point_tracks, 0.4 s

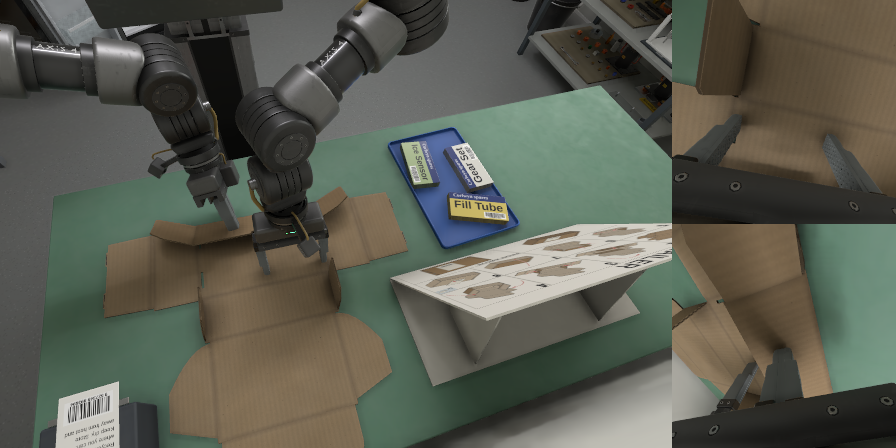R -196 -2 672, 22 80 55, -15 -53 84, 0. L -76 68 663, 2 67 74, -97 20 -16, 96. Base. Camera 629, 4 -49 -87
0: (203.7, 164.7, 0.606)
1: (230.3, 224.7, 0.664)
2: (231.3, 219.1, 0.681)
10: (286.4, 215.1, 0.575)
11: (262.6, 266.6, 0.654)
12: (324.2, 253.2, 0.673)
base: (0.000, 0.000, 0.000)

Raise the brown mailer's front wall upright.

0: (202.1, 166.1, 0.599)
1: (229.6, 224.6, 0.663)
2: (230.4, 218.5, 0.679)
10: (287.4, 221.1, 0.587)
11: (263.4, 269.3, 0.668)
12: (323.8, 256.7, 0.687)
